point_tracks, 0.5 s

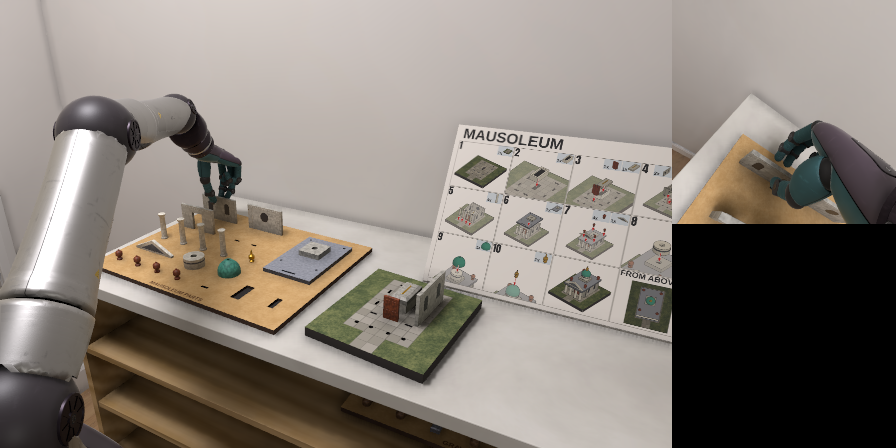R -266 -64 1197, 0 92 40, 50 -34 79, 20, tips 15 29 124, 24 65 126, 6 65 126, -10 40 66, -21 39 60. Base. Camera 486, 0 -92 -40
0: (213.0, 142.9, 1.149)
1: (211.6, 197.3, 1.181)
2: (223.6, 192.0, 1.213)
3: (0.015, 0.029, 0.124)
4: (0.024, 0.065, 0.126)
5: (0.006, 0.065, 0.126)
6: (-0.010, 0.040, 0.066)
7: (-0.021, 0.039, 0.060)
base: (0.000, 0.000, 0.000)

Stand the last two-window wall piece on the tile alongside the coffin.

0: (213.2, 148.2, 1.154)
1: (213.0, 201.7, 1.189)
2: (222.7, 197.3, 1.215)
3: (0.015, 0.034, 0.124)
4: (0.024, 0.059, 0.126)
5: (0.006, 0.059, 0.126)
7: (-0.021, 0.040, 0.059)
